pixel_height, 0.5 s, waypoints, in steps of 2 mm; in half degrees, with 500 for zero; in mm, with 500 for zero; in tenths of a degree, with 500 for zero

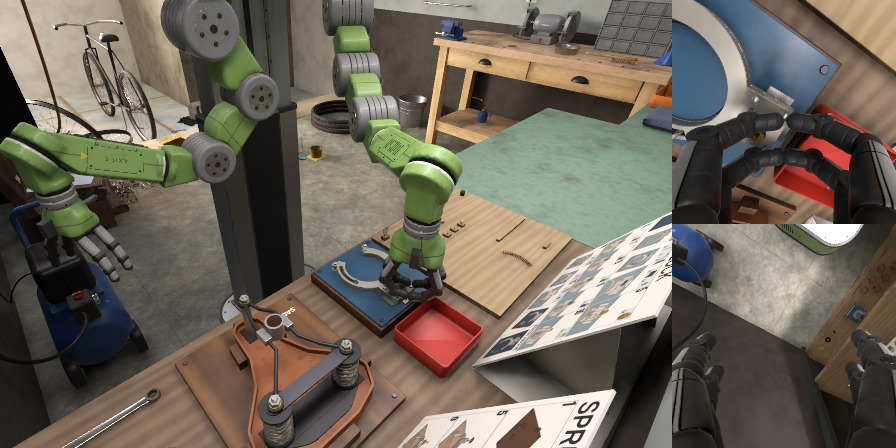R -502 520 583, 0 100 0, 96 0 -28, 126, tips 18 -74 147, 18 74 147, -18 74 147, -18 -74 147. L 145 518 505, 0 100 0, 95 0 -30, 2, tips 19 10 132, 18 -8 132, -18 -6 130, -18 6 130. Base. Camera 1365, 1 58 82, 100 -1 0

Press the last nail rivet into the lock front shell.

R090262422499500500500 L408292424500500500511t500505499i500494499m500493500r500507500 B500500500
